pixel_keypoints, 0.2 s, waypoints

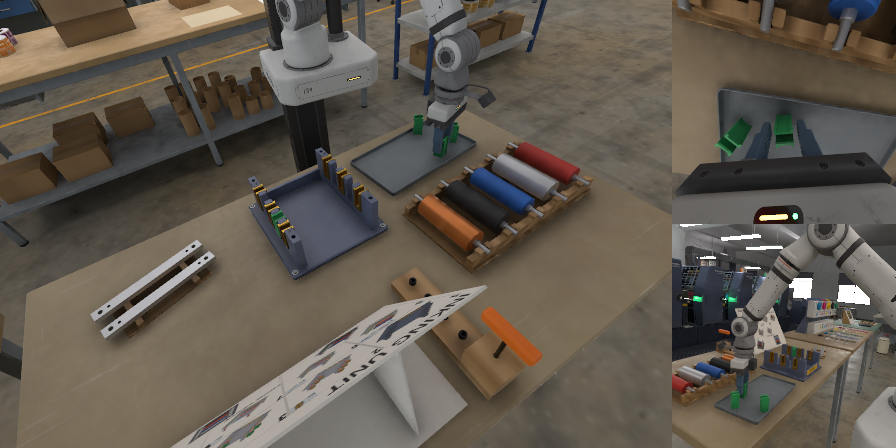R 269 -205 858, 9 67 74, -63 61 -48, 36. Base. Camera 552, -9 -68 -73

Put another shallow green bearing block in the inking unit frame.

R611316507609375506598391506
